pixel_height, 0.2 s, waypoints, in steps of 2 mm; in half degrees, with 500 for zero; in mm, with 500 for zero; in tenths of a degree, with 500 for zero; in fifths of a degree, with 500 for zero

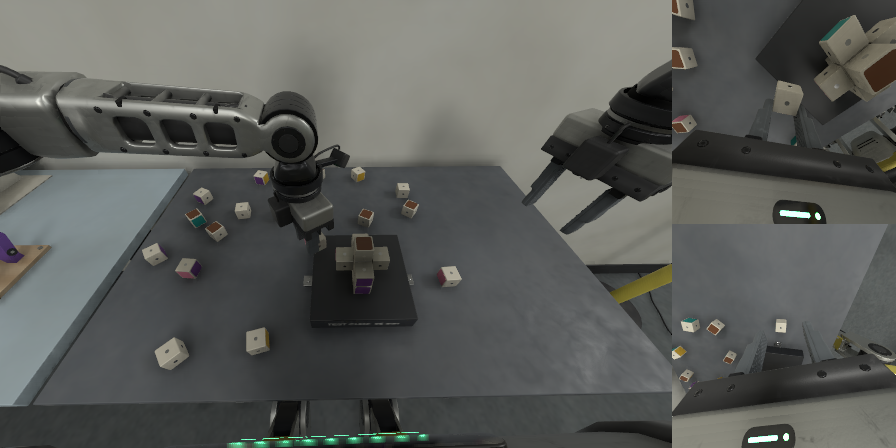R 315 233 230, 0 100 0, 38 0 -92, 51. L -52 327 248, 0 100 0, 55 0 -84, 30. Base. Head -2 49. Camera 1243, 0 75 66, 100 0 0

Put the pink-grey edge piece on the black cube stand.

R551209506 L311246458500543500490 B500500500
